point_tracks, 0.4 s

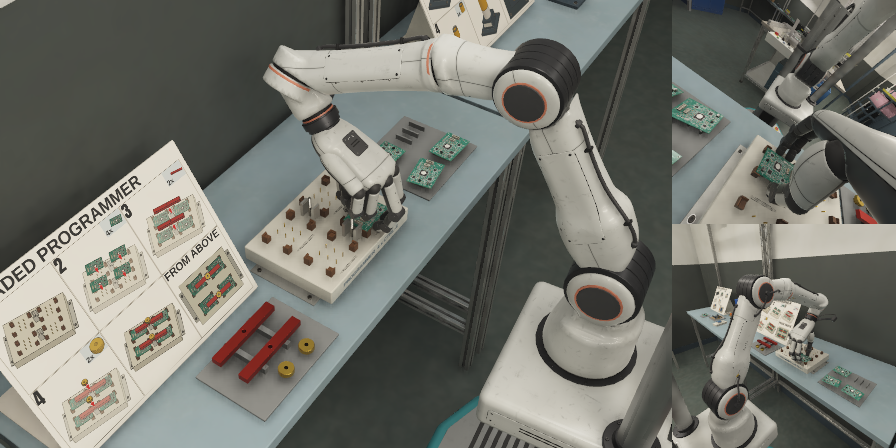R 55 -23 1513, 1 71 70, 82 40 -41, 49, tips 22 29 177, 34 99 178, 9 100 178, -14 58 87, -30 57 79. Base. Camera 1121, 0 -70 -71
0: (366.9, 160.0, 1.428)
1: (349.7, 203.2, 1.527)
2: (381.6, 218.1, 1.499)
3: (0.022, 0.029, 0.177)
4: (0.034, 0.099, 0.178)
5: (0.009, 0.100, 0.178)
6: (-0.014, 0.058, 0.087)
7: (-0.030, 0.057, 0.079)
base: (0.000, 0.000, 0.000)

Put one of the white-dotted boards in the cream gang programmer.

0: (366.8, 160.2, 1.428)
1: (348.7, 202.9, 1.528)
2: (382.7, 218.9, 1.498)
3: (0.022, 0.027, 0.177)
4: (0.034, 0.102, 0.178)
5: (0.009, 0.103, 0.178)
6: (-0.015, 0.058, 0.087)
7: (-0.030, 0.056, 0.080)
